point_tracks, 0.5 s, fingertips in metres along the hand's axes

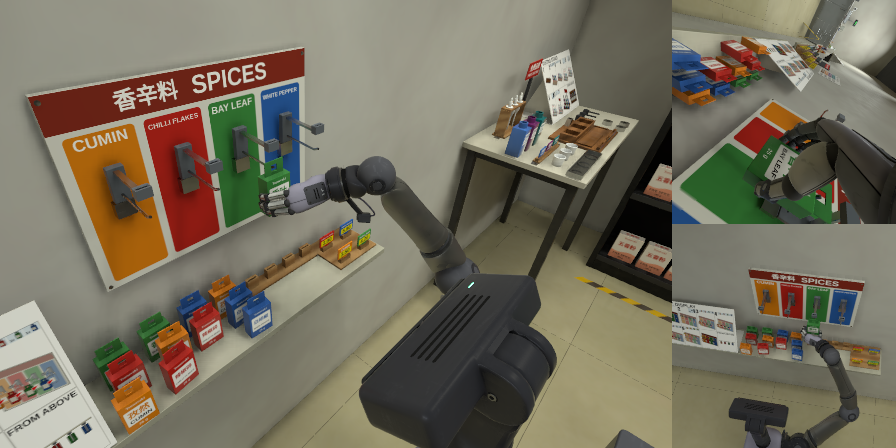R -112 -44 774, -70 -5 71, -67 40 -63, 54, tips 12 5 105, 18 71 106, 3 72 105, -11 71 102. Base. Camera 1522, 4 -81 -58
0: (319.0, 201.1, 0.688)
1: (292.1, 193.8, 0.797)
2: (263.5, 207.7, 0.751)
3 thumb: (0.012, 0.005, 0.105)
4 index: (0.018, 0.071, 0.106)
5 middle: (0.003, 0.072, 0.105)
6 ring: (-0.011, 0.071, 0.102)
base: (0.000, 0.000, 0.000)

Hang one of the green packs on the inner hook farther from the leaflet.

0: (293.5, 189.9, 0.730)
1: (267.8, 185.4, 0.833)
2: (245.3, 195.6, 0.795)
3 thumb: (0.012, 0.012, 0.105)
4 index: (0.018, 0.067, 0.106)
5 middle: (0.003, 0.070, 0.105)
6 ring: (-0.011, 0.070, 0.102)
